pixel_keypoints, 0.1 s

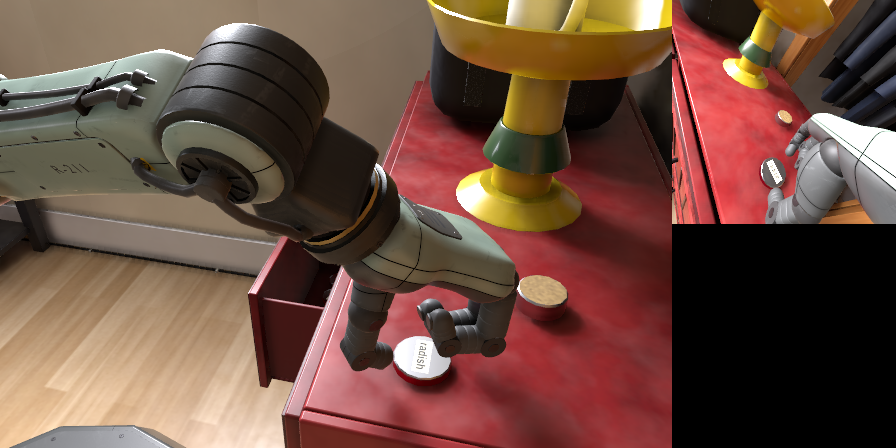R 73 100 460, 3 82 56, 95 -20 25, 36, tips 21 18 137, 20 94 138, 8 53 89, -13 49 79. Camera 870, -1 -83 -56

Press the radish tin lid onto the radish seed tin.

R602514522557704518622677520t500499500i500500500m500500500r500500500
